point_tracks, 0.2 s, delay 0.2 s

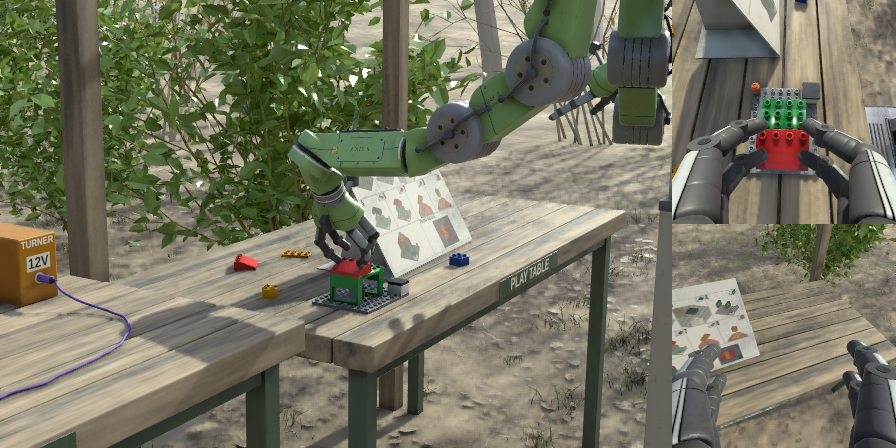R 540 -270 2421, -52 43 74, 77 -15 62, 126, tips 18 -74 147, 18 74 147, -18 74 147, -18 -74 147. L 33 57 2035, 28 71 64, 85 13 -52, 35, tips 18 26 147, 18 -25 146, -18 -26 145, -18 24 144. Base. Camera 585, 0 -98 -21
0: (607.9, 77.7, 2.332)
1: (550.3, 107.8, 2.376)
2: (590.5, 103.0, 2.467)
3: (0.018, -0.074, 0.147)
4: (0.018, 0.074, 0.147)
5: (-0.018, 0.074, 0.147)
6: (-0.018, -0.074, 0.147)
10: (334.6, 207.4, 1.958)
11: (364.5, 254.5, 2.021)
12: (340.0, 250.4, 2.049)
13: (0.018, 0.026, 0.147)
14: (0.018, -0.025, 0.146)
15: (-0.018, -0.026, 0.145)
16: (-0.018, 0.024, 0.144)
base: (0.000, 0.000, 0.000)

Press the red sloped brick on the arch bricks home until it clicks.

0: (604.9, 78.0, 2.337)
1: (547.6, 108.4, 2.380)
2: (587.9, 103.4, 2.471)
10: (331.2, 198.8, 1.953)
11: (363.0, 245.5, 2.016)
12: (338.1, 242.0, 2.045)
13: (0.018, 0.026, 0.146)
14: (0.018, -0.026, 0.146)
15: (-0.018, -0.028, 0.149)
16: (-0.018, 0.029, 0.150)
